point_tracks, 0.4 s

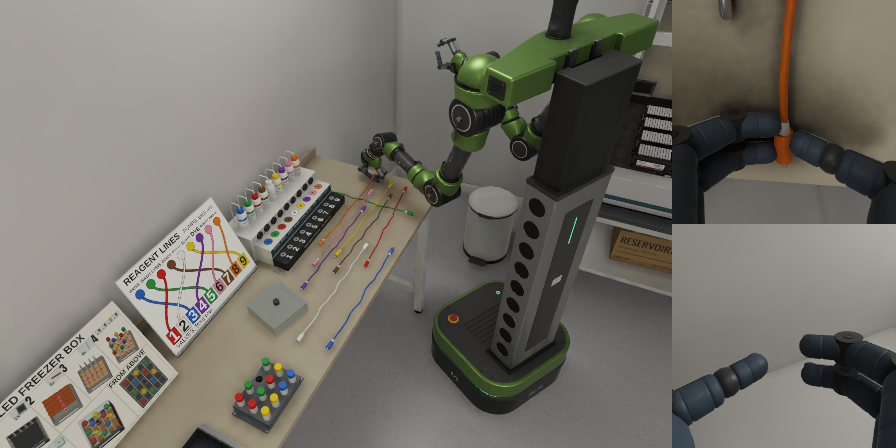R 410 -711 2047, -66 -66 36, 22 -62 -75, 22, tips 0 -20 129, 12 19 131, -12 19 131. L 161 -193 2185, 14 67 73, -87 -27 41, 5, tips 0 12 126, 12 -10 128, -12 -11 130. Base. Camera 2121, -7 -74 -67
0: (458.9, 62.9, 2.004)
1: (434.8, 51.0, 2.063)
2: (438.6, 41.9, 2.031)
3: (0.000, -0.020, 0.129)
4: (0.012, 0.019, 0.131)
5: (-0.012, 0.019, 0.131)
10: (370.0, 157.0, 2.097)
11: (369.7, 177.5, 2.190)
12: (375.0, 178.9, 2.180)
13: (0.000, 0.012, 0.126)
14: (0.012, -0.010, 0.128)
15: (-0.012, -0.011, 0.130)
base: (0.000, 0.000, 0.000)

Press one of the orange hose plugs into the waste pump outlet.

0: (458.8, 62.9, 2.004)
1: (434.7, 51.1, 2.063)
2: (438.5, 41.8, 2.031)
3: (0.000, -0.020, 0.130)
10: (370.1, 156.4, 2.094)
11: (370.5, 177.2, 2.186)
12: (374.7, 178.3, 2.178)
13: (0.000, -0.007, 0.113)
14: (0.012, 0.005, 0.119)
15: (-0.012, 0.007, 0.119)
